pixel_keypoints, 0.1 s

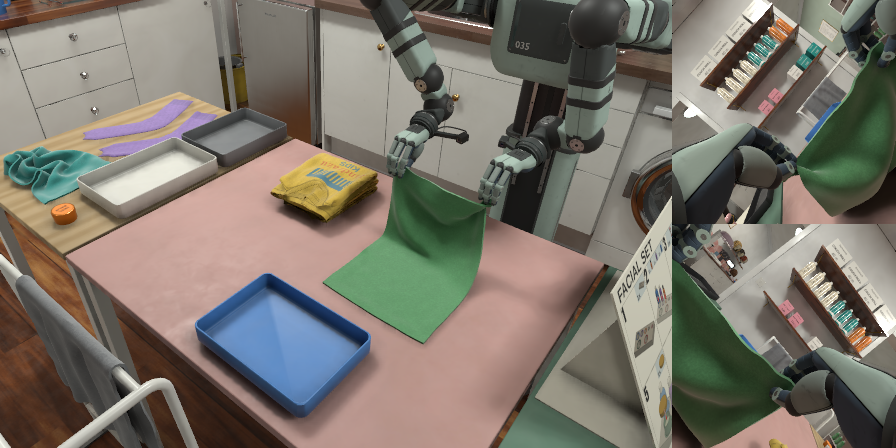R 142 -111 1125, -34 93 11, -48 -7 -87, 0, tips 13 36 103, 17 48 105, 3 49 104, -10 44 103. L 300 -54 1031, -44 88 18, 61 15 78, 0, tips 13 -39 102, 18 -46 104, 3 -48 105, -10 -43 102. Base. Camera 1534, 0 -81 -59

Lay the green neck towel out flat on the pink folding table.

R585349509566427507565426512t502508497i500492497m500498499r500500500 L679381511652462512648461512t502494498i499505498m500503499r500499500 B500500500
